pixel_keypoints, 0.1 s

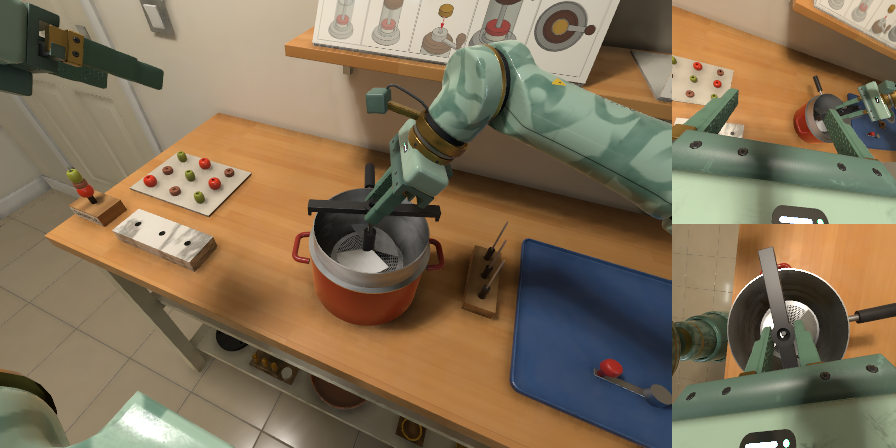R 57 -25 471, -47 58 67, 7 -73 68, 27. L -244 -166 359, 51 -4 86, 84 22 -49, 110. Base. Camera 1392, 0 -68 -73

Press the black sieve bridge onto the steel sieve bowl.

R589400526536492542536478502 L132199498 B500500500
